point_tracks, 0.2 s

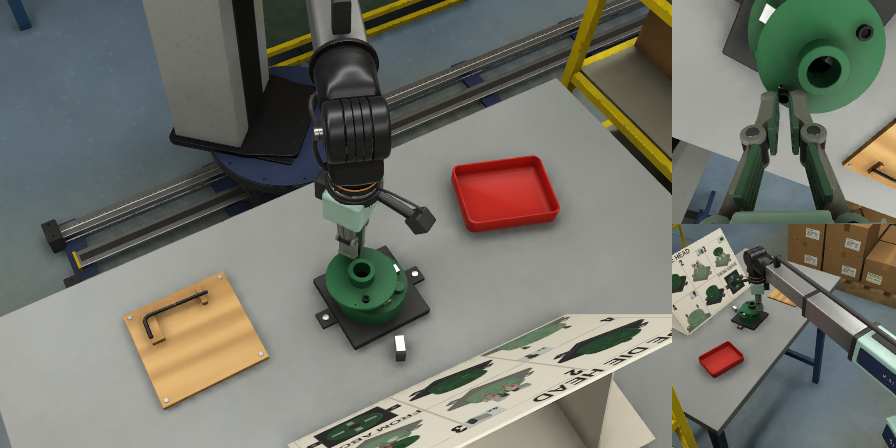R 22 25 1025, 0 56 83, -47 73 -50, 8. Base. Camera 944, 1 -56 -83
0: (352.8, 188.0, 0.926)
1: (355.8, 233.9, 1.032)
2: (346.2, 249.3, 1.018)
base: (0.000, 0.000, 0.000)

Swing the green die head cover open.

0: (329.2, 195.7, 0.919)
1: (333.0, 243.5, 1.023)
2: (325.7, 254.6, 1.013)
